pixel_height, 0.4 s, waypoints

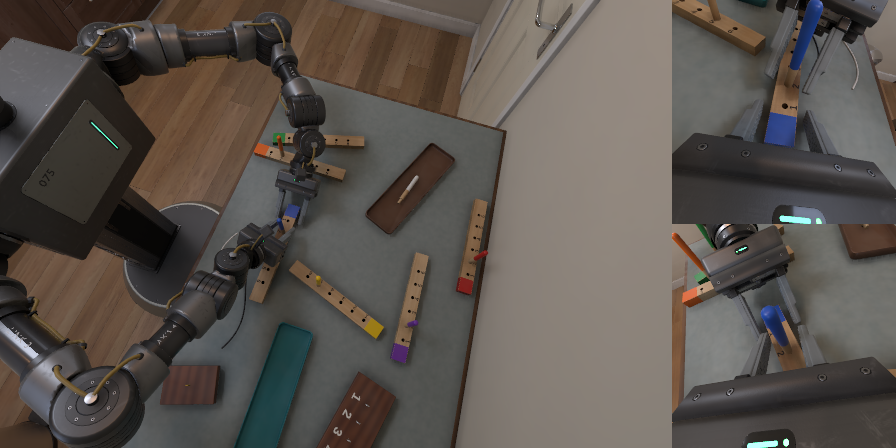R -110 826 302, 44 58 69, 84 0 -54, 40. L -98 852 344, -26 57 -78, -95 0 31, 57. Base. Camera 869, 3 93 35, 100 -4 0

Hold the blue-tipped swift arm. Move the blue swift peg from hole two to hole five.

R283226042500501500460 L289215018499501499468 B500500501
